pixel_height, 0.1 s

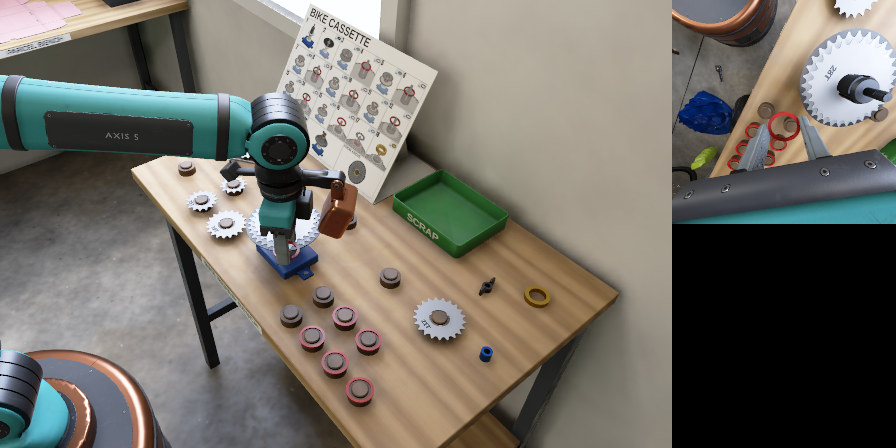R -79 655 640, 0 100 0, 14 0 99, 42. Base. Camera 789, 0 69 73, 100 0 0

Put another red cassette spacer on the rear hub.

R283210175500500500490 B500500500
